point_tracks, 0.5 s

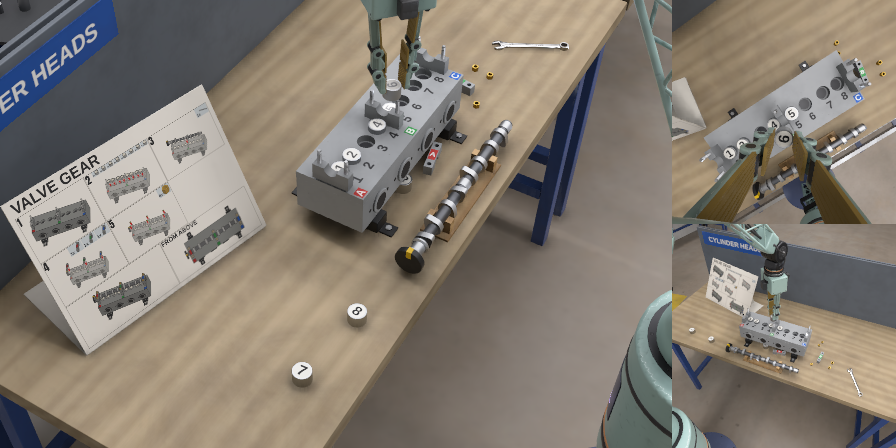R 104 -272 1859, 0 67 74, 95 -23 21, 33. Camera 1438, 0 -67 -74
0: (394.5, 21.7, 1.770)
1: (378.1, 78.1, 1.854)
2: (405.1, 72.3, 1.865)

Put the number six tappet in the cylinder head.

0: (399.4, 12.2, 1.795)
1: (384.3, 64.7, 1.885)
2: (408.5, 65.7, 1.883)
